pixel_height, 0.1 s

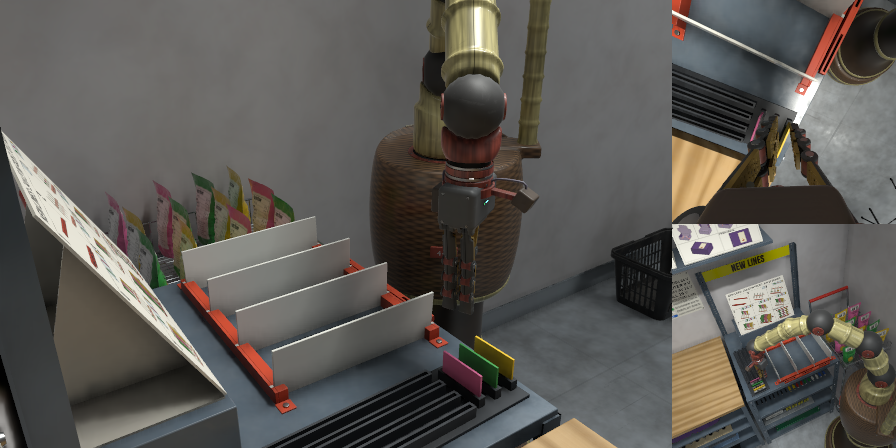R 170 471 805, 0 100 0, 53 0 85, 17. Base. Camera 600, -1 40 92, 100 3 0

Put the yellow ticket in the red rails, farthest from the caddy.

R470296128500520500500 B500500500
